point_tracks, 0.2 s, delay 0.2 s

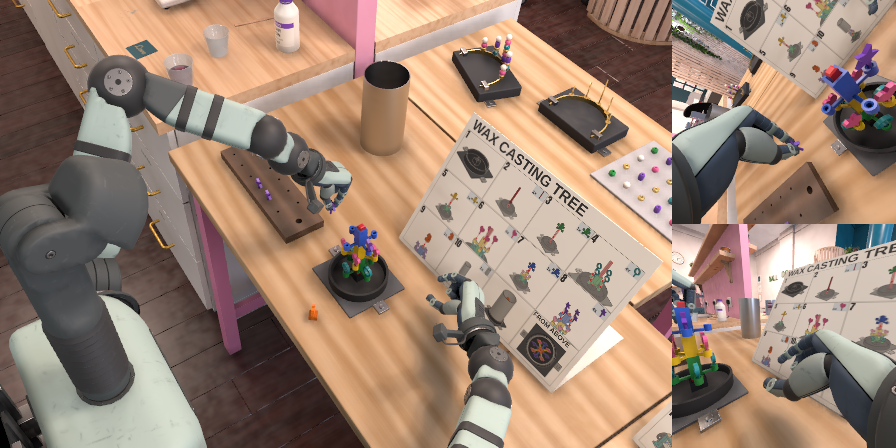R 183 117 1242, -59 -14 79, 53 -81 25, 16, tips 13 19 104, 13 59 105, 6 37 62, -9 34 55. L -7 -38 1297, -8 62 78, -81 41 -41, 0, tips 12 -34 105, 13 -47 106, 6 -37 55, -8 -35 49. Base. Camera 1093, 1 -65 -76
0: (487.8, 303.4, 1.146)
1: (431.6, 296.3, 1.237)
2: (441.5, 279.6, 1.246)
3: (0.013, 0.019, 0.104)
4: (0.013, 0.059, 0.105)
5: (0.006, 0.037, 0.062)
6: (-0.009, 0.034, 0.055)
10: (336.6, 158.8, 1.203)
11: (326.9, 205.0, 1.293)
12: (335.6, 200.7, 1.302)
13: (0.012, -0.034, 0.105)
14: (0.013, -0.047, 0.106)
15: (0.006, -0.037, 0.055)
16: (-0.008, -0.035, 0.049)
base: (0.000, 0.000, 0.000)

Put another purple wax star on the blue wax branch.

0: (488.1, 303.8, 1.146)
1: (431.9, 296.5, 1.237)
2: (441.7, 279.9, 1.246)
10: (379.8, 164.3, 1.149)
11: (365.4, 212.7, 1.237)
12: (374.3, 208.4, 1.245)
13: (0.013, -0.041, 0.102)
14: (0.015, -0.038, 0.103)
16: (-0.008, -0.034, 0.049)
